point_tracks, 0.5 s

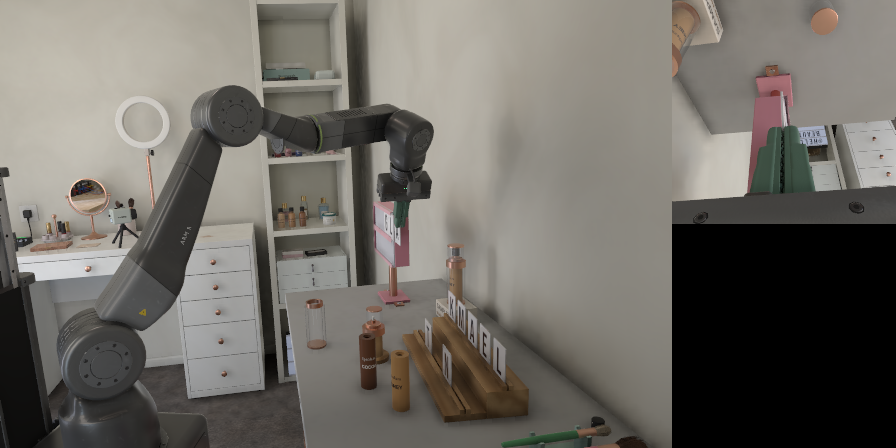R 148 -6 1124, -2 80 60, -99 8 -13, 1. Base. Camera 457, -5 -98 -19
0: (404.0, 175.8, 1.051)
1: (403.0, 219.9, 1.125)
2: (394.4, 220.6, 1.122)
base: (0.000, 0.000, 0.000)

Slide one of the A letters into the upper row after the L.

0: (401.1, 175.1, 1.072)
1: (400.2, 218.4, 1.146)
2: (391.9, 219.1, 1.143)
